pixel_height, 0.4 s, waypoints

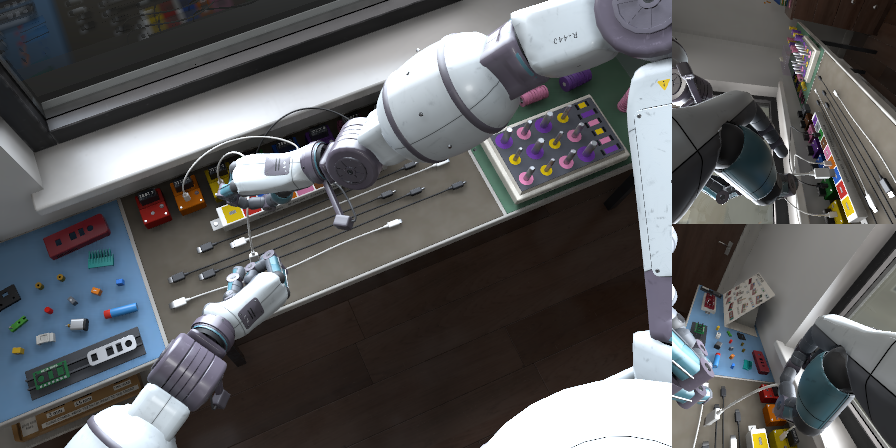R -157 1028 444, -35 94 2, -93 -35 8, 0, tips 24 50 134, 28 65 136, 9 56 79. L -146 1061 339, -22 66 72, -90 16 -42, 14, tips 21 -34 153, 23 -82 155, 9 -55 93. Base. Camera 1299, 0 93 37, 100 0 0

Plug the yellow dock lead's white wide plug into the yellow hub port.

R247203271500500500500t501511494i502489494m500500500 L251268238500500500501t501501500i499499500m500500499 B500500500
